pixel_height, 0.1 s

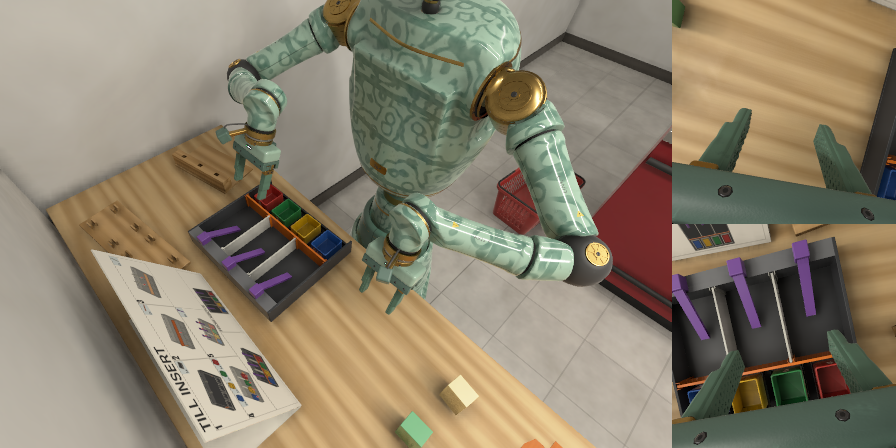R -197 665 633, -27 92 -27, -72 0 70, 80. L 100 705 355, -23 94 -24, -73 0 69, 60. Base. Camera 857, 1 79 61, 100 -2 0

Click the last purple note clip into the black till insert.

done
